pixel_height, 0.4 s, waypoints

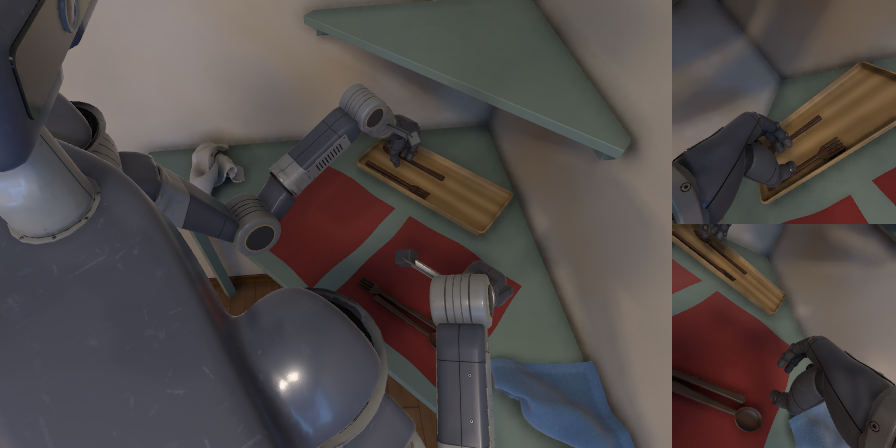R 198 684 321, 0 100 0, 66 0 75, 35, tips 14 22 125, 24 72 125, 6 71 126, -10 40 66, -21 40 59. L 121 694 691, 3 100 0, -69 2 -72, 20, tips 15 -29 124, 24 -64 125, 6 -64 125, -10 -40 66, -22 -39 60. Base. Camera 776, -4 81 59, 100 5 0

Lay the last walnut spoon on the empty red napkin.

R464301092500500500501t500500500i500500500m500500500r500500499l500500500 L422157077500505497501t500500500i500500500m500500500r500500500l500500500 B500500500
